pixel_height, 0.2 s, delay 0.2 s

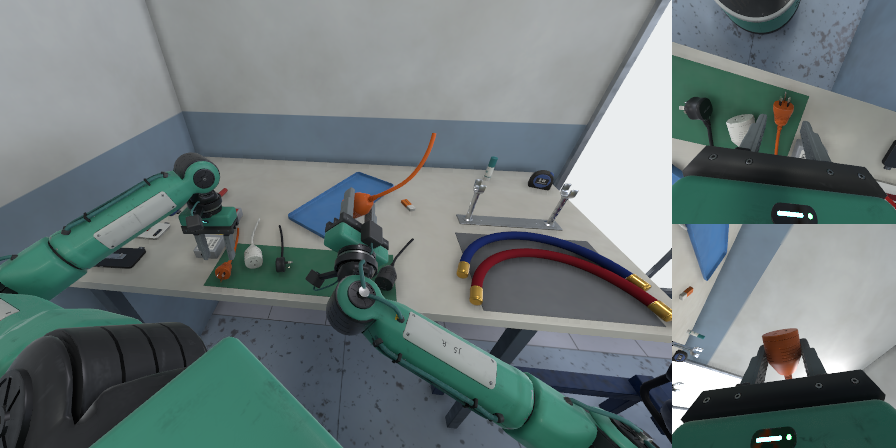R 47 294 445, 10 -23 97, -75 -65 -7, 45. L -286 468 481, -1 99 -11, -100 -1 0, 50. Camera 538, 0 62 79, 100 0 0

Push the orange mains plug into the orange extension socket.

R359201244500500500490 L222265031500499499500
